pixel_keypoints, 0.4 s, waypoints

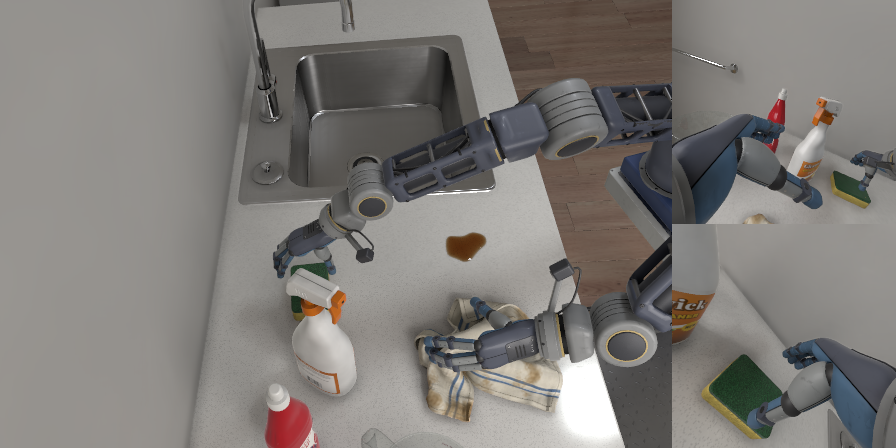R -55 86 1133, -3 68 74, -100 3 -7, 81, tips 13 -7 104, 18 86 105, 4 87 105, -11 87 102. L 168 142 873, -62 -20 76, 72 -53 45, 81, tips 13 10 103, 18 -89 104, 3 -90 105, -10 -90 102. Camera 2028, -9 -65 -75

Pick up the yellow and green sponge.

R469505504496568503442571503t500497499i500503499m500503500r500504500 L688692500638616500593679500t500500500i500500500m500499500r500500500
